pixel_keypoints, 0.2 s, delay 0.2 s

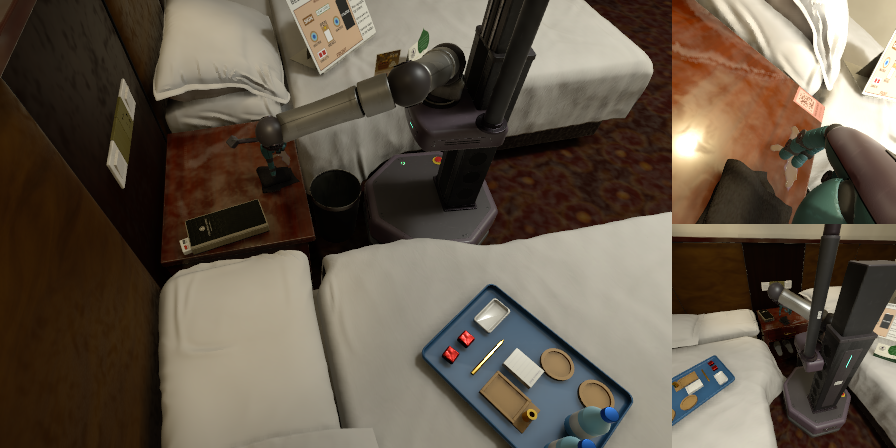R -197 -192 1260, 1 60 80, -20 -79 59, 85, tips 15 -3 124, 24 97 126, 7 97 125, -10 41 66, -22 39 60. Base. Camera 1546, -1 -59 -80

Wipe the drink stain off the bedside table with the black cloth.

R432382540440440541436408534t500508500i500494500m500494500r500500500l500500500
